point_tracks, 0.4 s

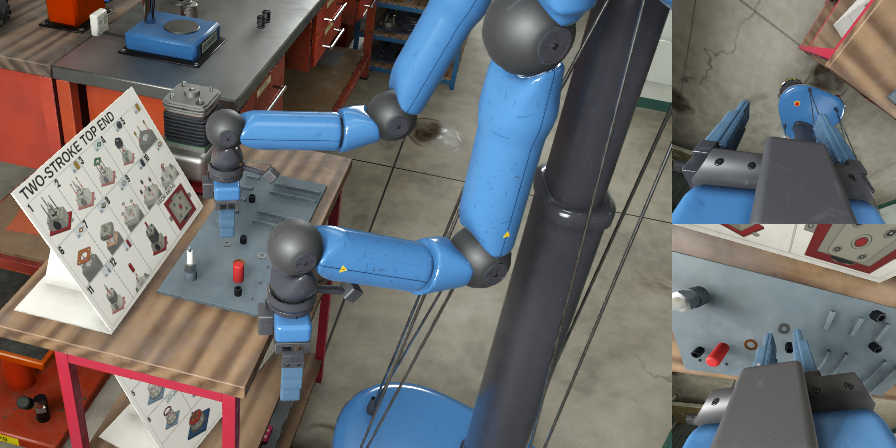R -222 4 1549, -8 81 58, -16 -59 79, 26. L -72 211 1134, -8 81 58, -13 -59 80, 94. Base. Camera 1775, 8 -81 -58
0: (225.4, 175.3, 1.479)
1: (226.1, 232.0, 1.531)
2: (225.0, 218.5, 1.568)
10: (290.4, 304.4, 1.065)
11: (283.8, 337.7, 1.180)
12: (289.7, 394.1, 1.089)
base: (0.000, 0.000, 0.000)

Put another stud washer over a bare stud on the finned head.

0: (225.3, 188.7, 1.498)
1: (226.1, 244.3, 1.550)
2: (225.0, 230.7, 1.587)
10: (290.2, 304.2, 1.065)
11: (283.6, 337.5, 1.180)
12: (289.5, 393.9, 1.089)
